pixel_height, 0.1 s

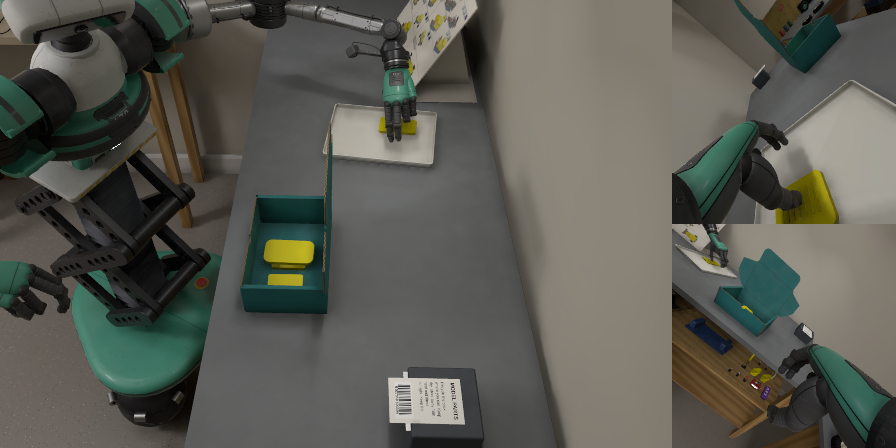R -470 806 569, 25 97 4, 97 -25 8, 48, tips 15 15 124, 24 78 125, 6 78 125, -10 40 66, -22 39 59. L 134 937 1176, 12 97 -21, 6 20 98, 68, tips 12 -4 125, 24 -87 125, 7 -88 125, -10 -40 66, -21 -39 60. Base. Camera 973, -1 73 68, 100 1 0

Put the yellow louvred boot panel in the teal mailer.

R042305167500500500501t500500500m500500500r500500500l501500500 L390129034499500501499t508499500i500500500m500500500r500500500l500500500 B500500500
